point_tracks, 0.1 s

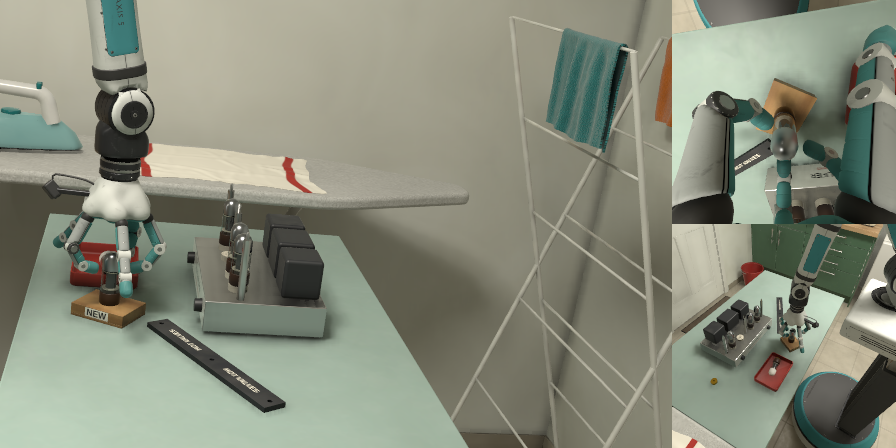R -343 71 1475, -14 95 28, 76 -8 64, 47, tips 0 -31 132, 111 -36 131, 18 25 132, -19 25 132, -112 -36 130. Camera 603, 14 -95 -28
0: (116.9, 194.2, 1.441)
1: (91.0, 271.7, 1.453)
2: (130.6, 266.9, 1.496)
3: (0.000, -0.031, 0.132)
4: (0.111, -0.036, 0.131)
5: (0.018, 0.025, 0.132)
6: (-0.019, 0.025, 0.132)
7: (-0.112, -0.036, 0.130)

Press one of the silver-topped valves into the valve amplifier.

0: (116.9, 194.2, 1.441)
1: (92.9, 271.4, 1.455)
2: (128.8, 267.1, 1.494)
3: (0.000, -0.028, 0.132)
4: (0.113, -0.037, 0.129)
5: (0.016, 0.022, 0.132)
6: (-0.016, 0.022, 0.132)
7: (-0.113, -0.037, 0.129)
